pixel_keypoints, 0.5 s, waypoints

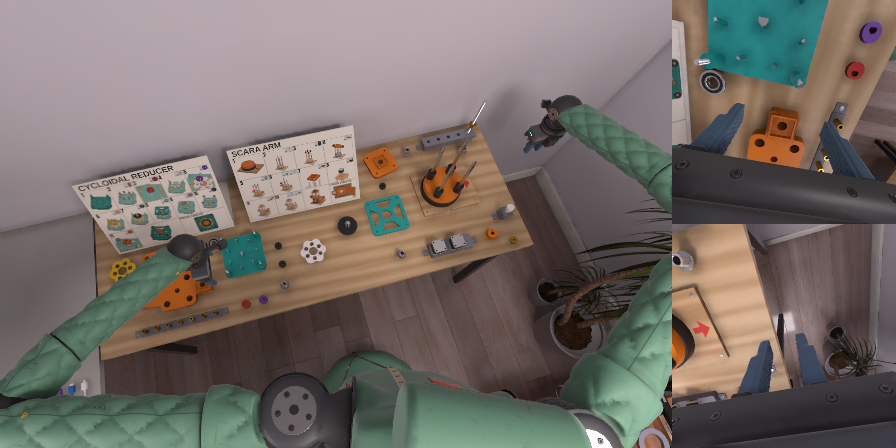R 679 -263 1323, 1 35 94, 97 -24 8, 28. L -402 142 1225, 3 34 94, 25 91 -34, 88. Base. Camera 1329, 0 -35 -94

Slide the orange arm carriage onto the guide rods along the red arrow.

R711356500 L345571542360607538356561537 B500500500
